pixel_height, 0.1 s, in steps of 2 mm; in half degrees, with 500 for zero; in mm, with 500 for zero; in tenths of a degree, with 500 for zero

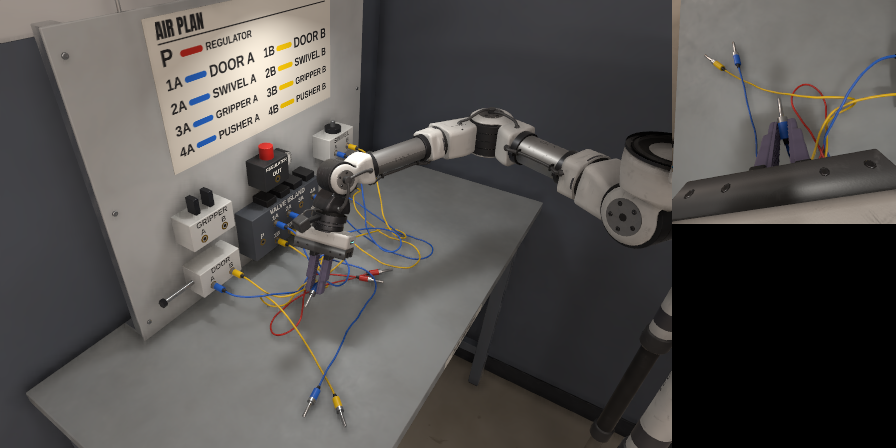R -39 650 711, -19 89 -42, -91 0 42, 13. Base. Camera 1576, 0 57 82, 100 0 0

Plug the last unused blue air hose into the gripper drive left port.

R308275477496534503487 B500500500
